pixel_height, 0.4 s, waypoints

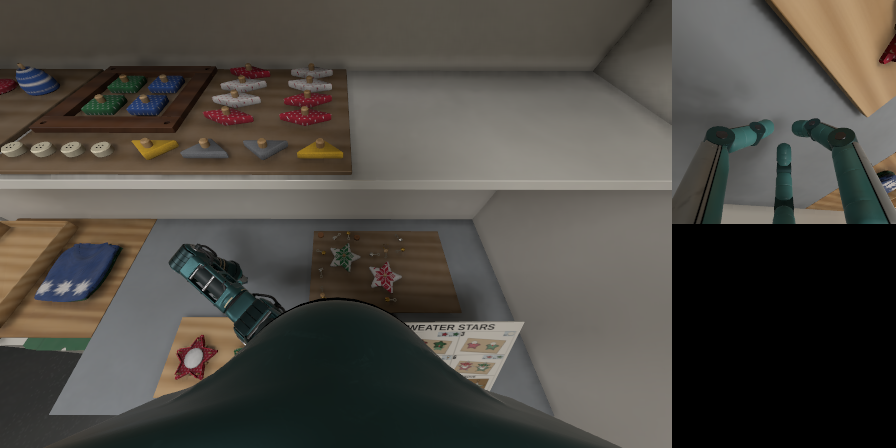R -373 765 263, -27 96 1, -95 -27 -18, 25, tips 0 -23 152, 17 10 152, -18 10 152. Base. Camera 832, 0 83 56, 100 0 0

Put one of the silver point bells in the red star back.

R252260063501572512499t500502500i501500500m500500500 B500500500
